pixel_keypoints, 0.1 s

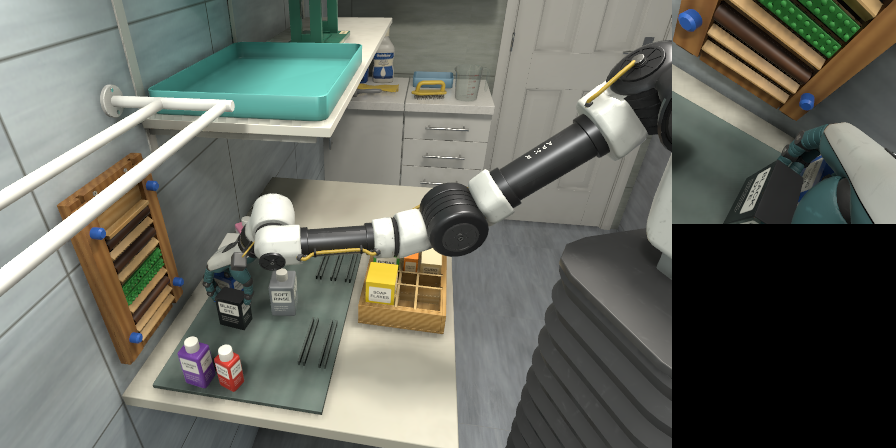R -212 147 923, 2 84 54, -95 -15 27, 53, tips 15 13 124, 23 81 125, 6 81 125, -9 41 57, -21 41 52. Base. Camera 696, -2 -84 -54

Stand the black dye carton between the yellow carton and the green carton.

R385521487407599490382590486t501518498i499492499m500491498r499501499l500501498 B500500500
